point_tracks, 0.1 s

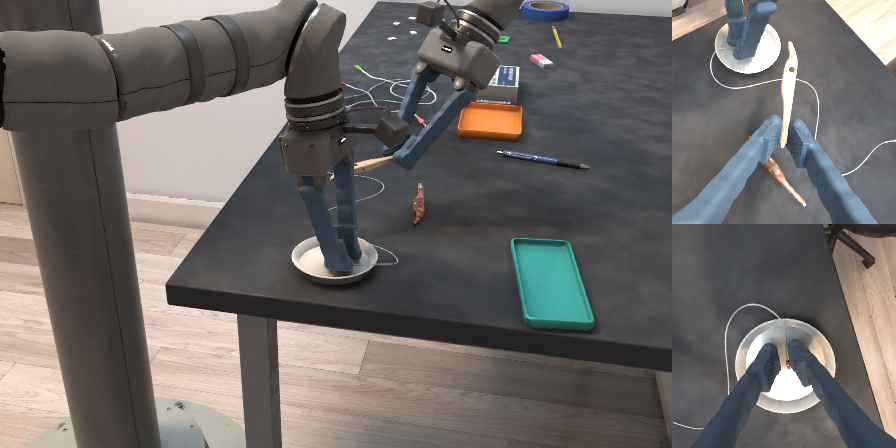R 7 35 911, 16 89 42, -40 44 -80, 9. L 82 -88 1002, -51 85 9, -54 -40 74, 6. Camera 487, 0 -88 -48
0: (323.8, 156.6, 0.861)
1: (346.3, 247.3, 0.922)
2: (336.3, 259.5, 0.899)
10: (448.9, 71.0, 0.992)
11: (393.3, 150.0, 1.012)
12: (405.5, 156.9, 0.993)

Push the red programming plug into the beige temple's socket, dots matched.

0: (322.3, 157.5, 0.861)
1: (345.0, 248.0, 0.923)
2: (334.3, 260.8, 0.898)
10: (449.0, 71.1, 0.991)
11: (394.7, 150.9, 1.010)
12: (404.3, 156.2, 0.995)
